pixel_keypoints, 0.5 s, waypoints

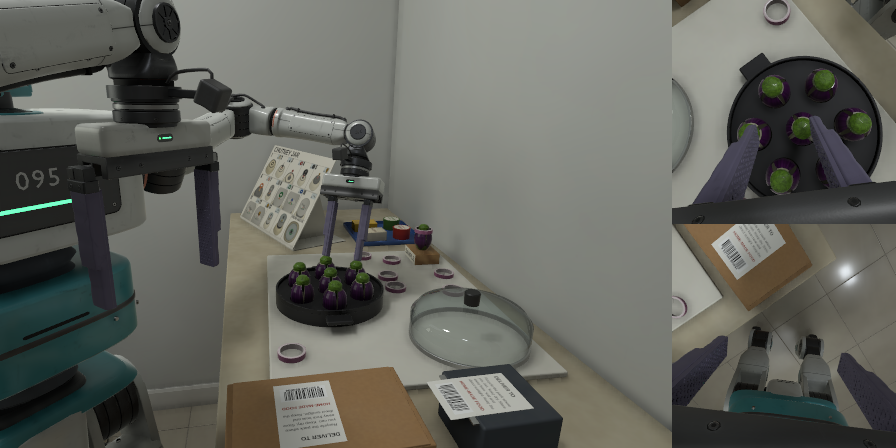R -195 55 502, -2 96 28, -52 23 -82, 128. L 13 62 955, -16 98 -10, -94 -12 32, 59. Base. Camera 455, 2 -96 -28

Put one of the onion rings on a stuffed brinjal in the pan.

R317413500 L555467575540544554574542590 B500500500
